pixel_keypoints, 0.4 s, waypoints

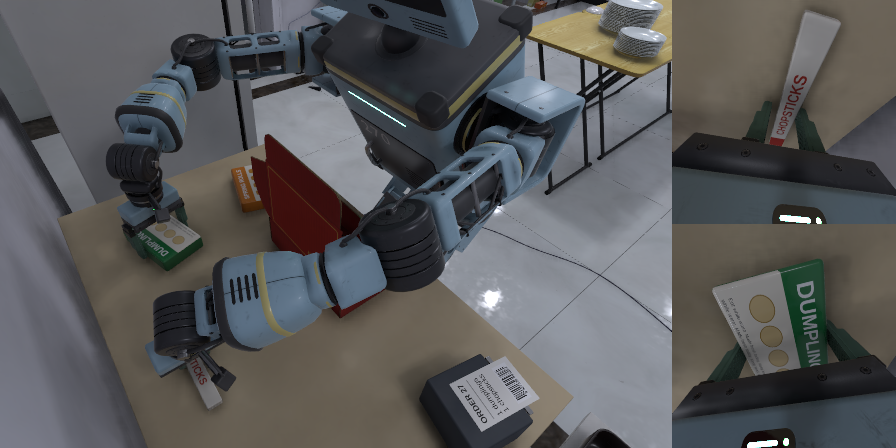R -388 32 904, -3 71 70, -60 55 -58, 100. L -252 232 710, -23 48 85, -80 40 -44, 34. Base. Camera 684, 3 -71 -70

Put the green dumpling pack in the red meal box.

R312461501348500498305542502 L351674505343710505370687502
